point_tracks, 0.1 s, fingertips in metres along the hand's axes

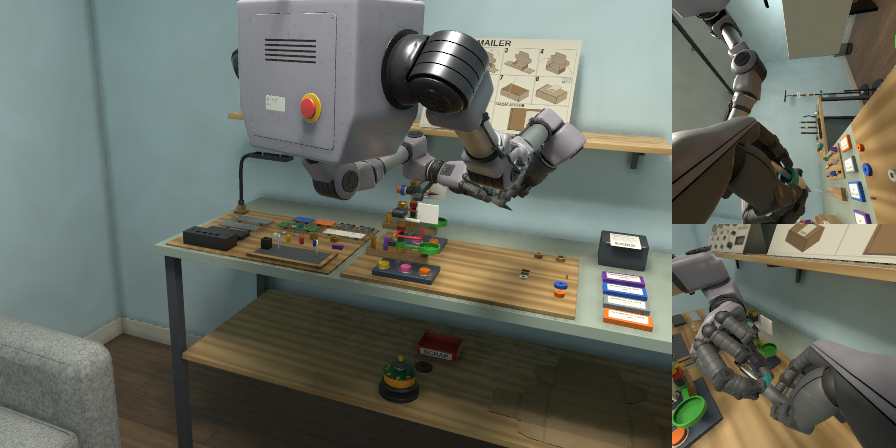R 431 -60 1515, -52 85 13, -9 -21 97, 11, tips 15 33 125, 22 60 125, 5 57 125, -12 43 56, -28 40 51. L 393 -72 1516, 88 47 -1, -5 11 99, 18, tips 15 -28 124, 22 -61 125, 5 -60 125, -12 -43 56, -28 -40 51. Base. Camera 1377, 2 -95 -30
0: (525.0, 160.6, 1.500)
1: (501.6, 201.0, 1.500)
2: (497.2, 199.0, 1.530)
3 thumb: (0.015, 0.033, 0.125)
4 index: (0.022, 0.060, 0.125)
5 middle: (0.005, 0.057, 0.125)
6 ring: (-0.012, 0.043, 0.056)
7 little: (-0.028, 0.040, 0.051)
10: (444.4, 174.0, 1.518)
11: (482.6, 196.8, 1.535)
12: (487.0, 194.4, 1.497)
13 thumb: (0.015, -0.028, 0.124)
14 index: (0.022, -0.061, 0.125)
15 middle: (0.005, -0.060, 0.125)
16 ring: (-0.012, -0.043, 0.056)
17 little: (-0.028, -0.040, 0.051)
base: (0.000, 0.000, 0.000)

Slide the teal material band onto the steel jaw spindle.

0: (524.4, 160.5, 1.500)
1: (500.1, 200.4, 1.506)
2: (497.3, 199.1, 1.525)
3 thumb: (0.020, 0.064, 0.112)
4 index: (0.021, 0.044, 0.119)
5 middle: (0.005, 0.045, 0.119)
6 ring: (-0.012, 0.042, 0.056)
7 little: (-0.027, 0.040, 0.051)
10: (444.7, 175.3, 1.518)
11: (483.7, 197.5, 1.528)
12: (486.4, 196.1, 1.505)
13 thumb: (0.016, -0.047, 0.119)
14 index: (0.022, -0.054, 0.122)
15 middle: (0.005, -0.049, 0.119)
16 ring: (-0.012, -0.042, 0.056)
17 little: (-0.027, -0.040, 0.051)
